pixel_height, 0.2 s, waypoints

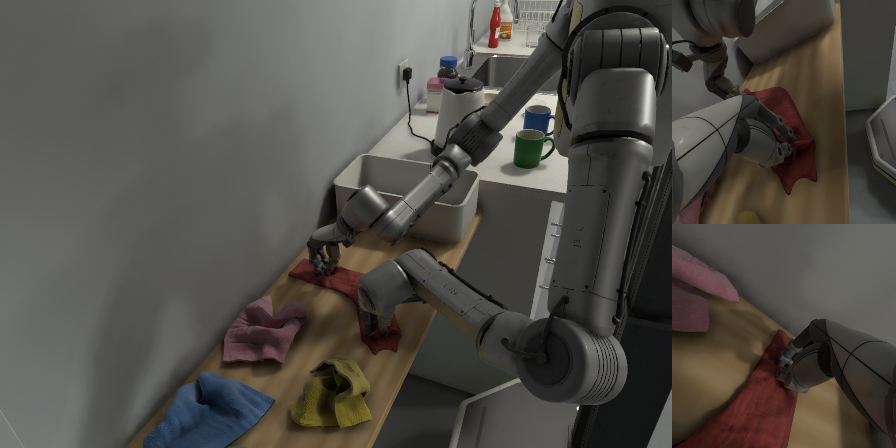R -73 798 1030, 0 100 0, -90 0 45, 0, tips 19 49 132, 23 62 136, 6 58 134, -11 55 131. L 48 798 820, 0 100 0, 15 0 -99, 0, tips 19 -49 132, 30 -59 136, 6 -58 136, -11 -52 132. Camera 818, -3 54 84, 100 6 0

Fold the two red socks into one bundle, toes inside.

R326271018500500500500t502525487i498479491m500493497r500500500 L380328019t503475487i491519491m500511495r500500500
